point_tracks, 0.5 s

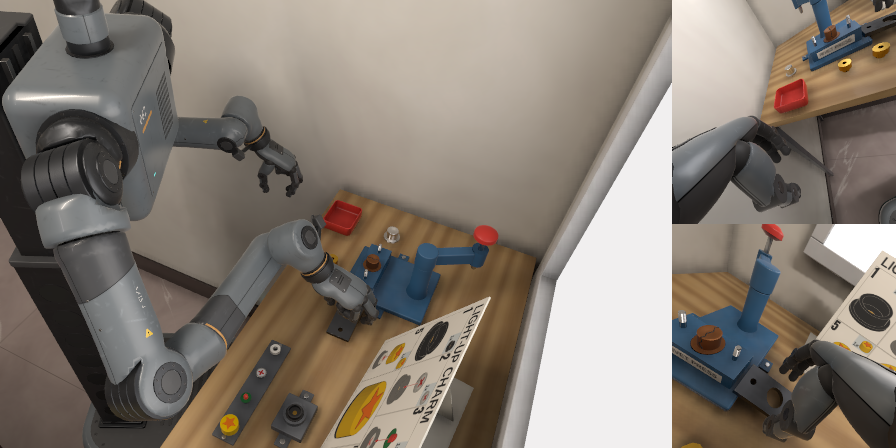R 27 173 1087, 0 61 79, 91 33 -25, 63, tips 17 7 123, 27 86 125, 6 86 125, -13 40 67. L -146 -89 1325, -17 70 69, -98 -7 -17, 40, tips 17 -18 123, 26 -75 124, 6 -75 125, -13 -40 67. Base. Camera 932, 6 -70 -71
0: (349.6, 275.5, 0.992)
1: (329.9, 299.1, 1.097)
2: (366.6, 313.9, 1.077)
3: (0.017, 0.007, 0.123)
4: (0.027, 0.086, 0.125)
5: (0.006, 0.086, 0.125)
6: (-0.013, 0.040, 0.067)
10: (281.5, 149.7, 1.242)
11: (264.8, 186.7, 1.320)
12: (288.8, 188.7, 1.330)
13: (0.017, -0.018, 0.123)
14: (0.026, -0.075, 0.124)
15: (0.006, -0.075, 0.125)
16: (-0.013, -0.040, 0.067)
base: (0.000, 0.000, 0.000)

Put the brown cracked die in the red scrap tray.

0: (353.0, 256.1, 0.965)
1: (337.6, 285.3, 1.066)
2: (364.9, 294.7, 1.052)
3: (0.017, 0.018, 0.123)
4: (0.026, 0.076, 0.125)
5: (0.006, 0.076, 0.124)
10: (281.5, 149.7, 1.242)
11: (264.8, 186.7, 1.320)
12: (288.9, 188.6, 1.330)
16: (-0.013, -0.040, 0.066)
